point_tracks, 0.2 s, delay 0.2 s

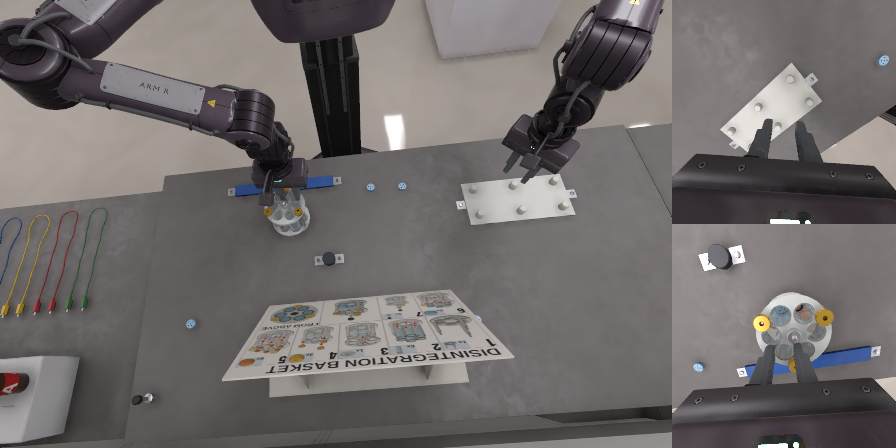R -109 -69 797, 9 39 92, -100 1 9, 25. L 381 -109 703, 9 39 92, -74 -59 32, 30. Base. Camera 790, -9 -39 -92
0: (276.6, 166.3, 0.687)
1: (298.2, 193.8, 0.795)
2: (279.7, 194.2, 0.799)
10: (544.8, 134.5, 0.593)
11: (506.2, 164.5, 0.711)
12: (527.9, 177.4, 0.695)
base: (0.000, 0.000, 0.000)

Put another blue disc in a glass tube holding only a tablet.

0: (296.5, 149.2, 0.658)
1: (317.8, 180.2, 0.765)
2: (295.5, 180.8, 0.770)
10: (544.4, 134.3, 0.593)
11: (505.9, 164.3, 0.711)
12: (527.6, 177.2, 0.695)
